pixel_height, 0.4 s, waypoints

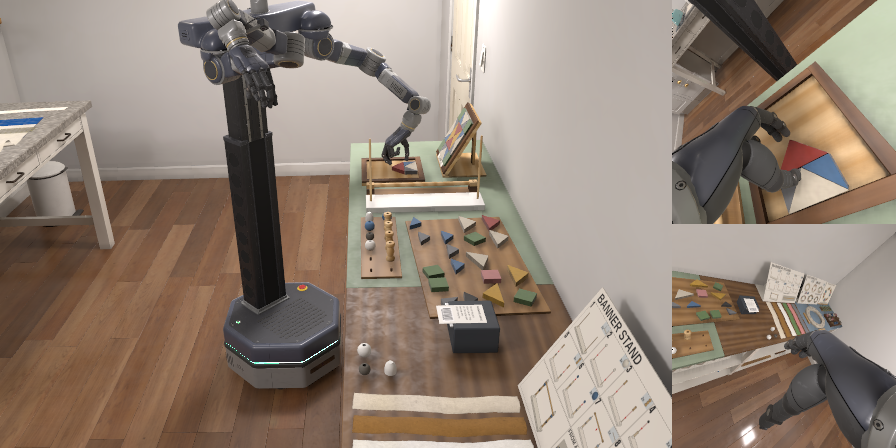R -218 471 1660, 2 100 -2, 62 -3 -78, 96, tips 15 -12 123, 21 106 124, 4 106 125, -13 107 122, -28 104 102. L 208 950 2395, 16 99 -1, 99 -16 0, 50, tips 15 -14 125, 24 -79 126, 6 -80 126, -10 -40 66, -21 -39 59. Base. Camera 1009, -2 46 89, 100 4 0

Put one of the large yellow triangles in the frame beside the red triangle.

R260097538t500500500 L399150095496447518501t500501500i500500500m500500500r500500499l500500500 B500500500
